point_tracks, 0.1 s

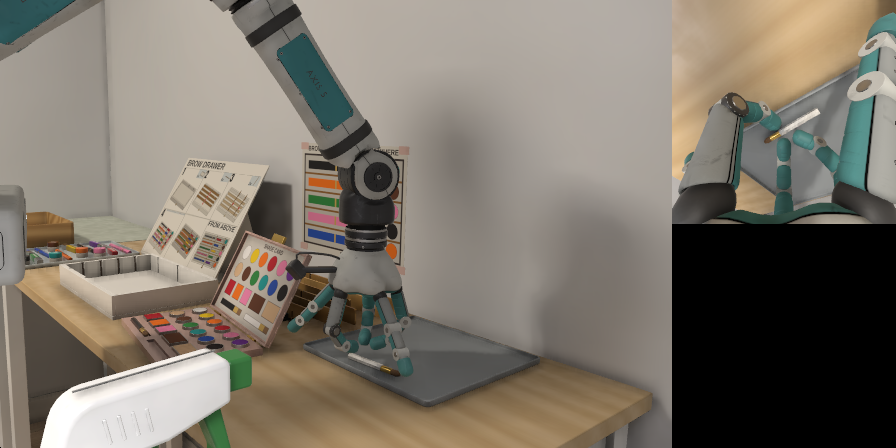R 38 180 885, -3 99 15, 73 -9 68, 21, tips 0 -19 132, 111 -36 131, 11 15 133, -11 15 133, -113 -37 129. Base. Camera 347, 2 -99 -15
0: (363.9, 266.6, 0.867)
1: (351.0, 351.0, 0.871)
2: (370.9, 344.5, 0.899)
3: (0.000, -0.019, 0.132)
4: (0.111, -0.036, 0.131)
5: (0.011, 0.015, 0.133)
6: (-0.011, 0.015, 0.133)
7: (-0.113, -0.037, 0.129)
base: (0.000, 0.000, 0.000)

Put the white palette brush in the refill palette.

0: (374.9, 272.9, 0.877)
1: (362.9, 356.5, 0.881)
2: (382.0, 349.8, 0.910)
4: (0.113, -0.037, 0.128)
5: (0.011, 0.015, 0.132)
7: (-0.112, -0.037, 0.129)
